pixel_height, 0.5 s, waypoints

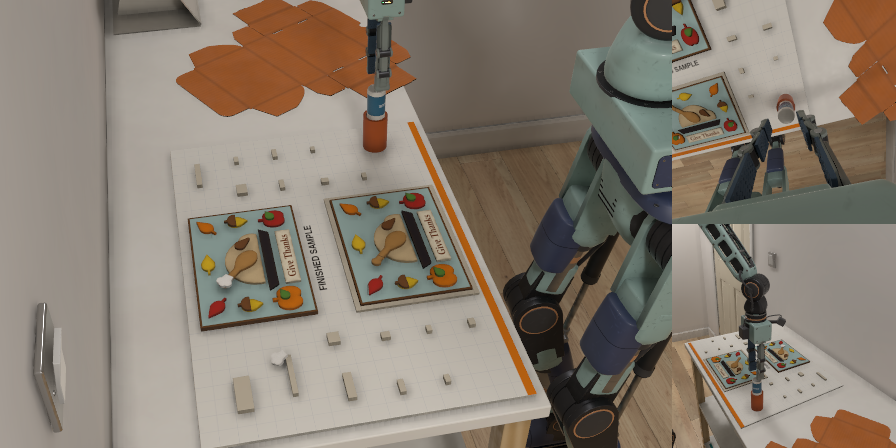R 67 848 1363, 0 100 -1, -19 1 98, 46. Base. Camera 1018, 0 66 75, 100 1 0

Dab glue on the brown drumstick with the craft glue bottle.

R374097110500500500500 B500500500
